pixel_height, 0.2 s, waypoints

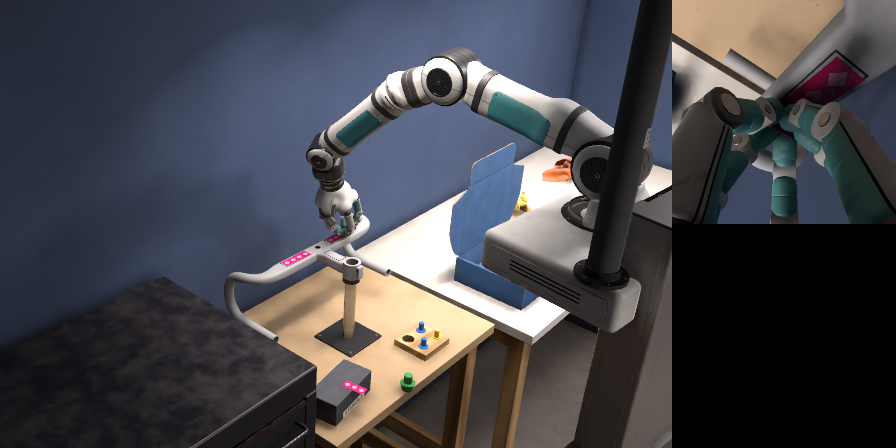R 59 1021 1872, 22 94 26, -52 -11 85, 13, tips 0 -14 146, 7 -2 146, 9 13 146, -8 12 145, -12 -4 146. Base. Camera 1251, 2 47 88, 100 -4 0

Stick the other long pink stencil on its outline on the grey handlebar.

R343228227500500500501t500499500i501500500m500500500r500500500l499500500 B500500500
